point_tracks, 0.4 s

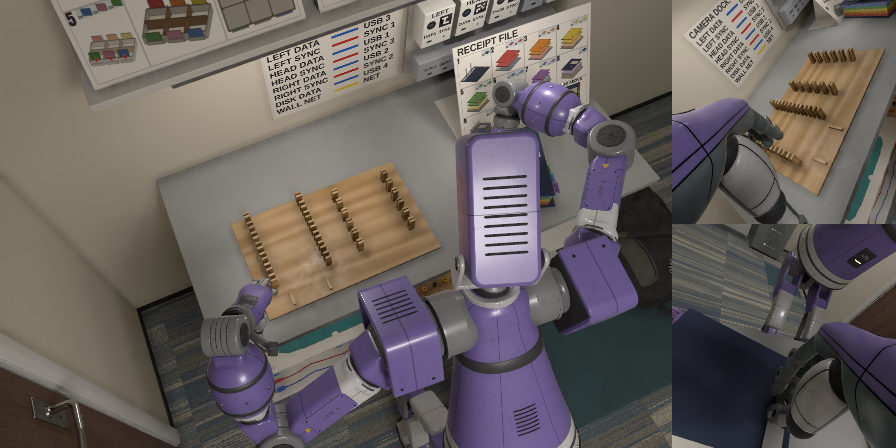R 444 -141 1573, 4 46 88, -9 88 -46, 11, tips 16 34 123, 23 56 123, 6 63 125, -10 43 55. L -149 195 1233, 4 46 89, -20 87 -45, 96, tips 15 12 123, 21 -106 124, 4 -106 125, -13 -107 122. Base. Camera 1432, -4 -46 -89
0: (511.2, 144.2, 1.466)
1: (500.8, 165.5, 1.580)
2: (501.2, 175.2, 1.566)
3: (0.016, 0.034, 0.123)
4: (0.023, 0.056, 0.123)
5: (0.006, 0.063, 0.125)
6: (-0.010, 0.043, 0.055)
10: (255.0, 295.7, 1.126)
11: (257.0, 342.6, 1.207)
12: (270.9, 290.4, 1.259)
13: (0.015, 0.012, 0.123)
14: (0.021, -0.106, 0.124)
15: (0.004, -0.106, 0.125)
16: (-0.013, -0.107, 0.122)
base: (0.000, 0.000, 0.000)

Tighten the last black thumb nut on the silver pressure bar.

0: (510.3, 144.2, 1.467)
1: (499.9, 164.6, 1.581)
2: (500.4, 176.1, 1.565)
3: (0.018, 0.031, 0.122)
4: (0.025, 0.060, 0.123)
5: (0.006, 0.066, 0.125)
10: (254.7, 295.8, 1.127)
11: (256.7, 342.6, 1.207)
12: (270.6, 290.4, 1.259)
